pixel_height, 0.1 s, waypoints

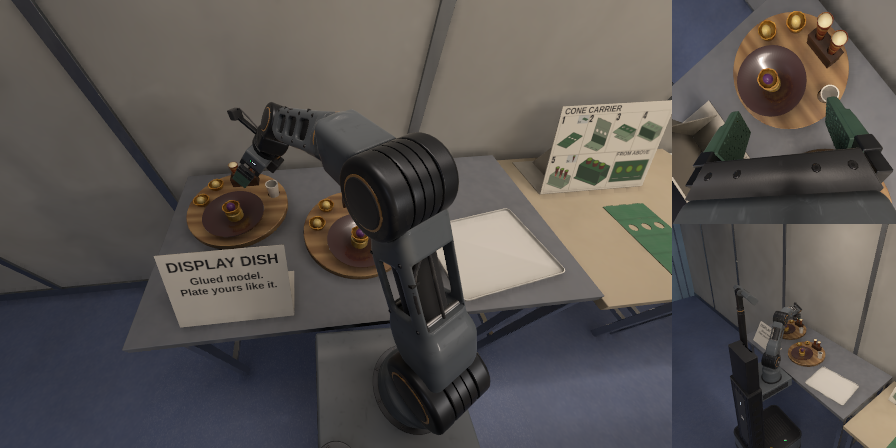R -218 427 521, -57 78 24, 38 0 92, 94. Base. Head -4 52. Camera 650, 0 79 62, 100 0 0

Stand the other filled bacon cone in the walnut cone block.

done
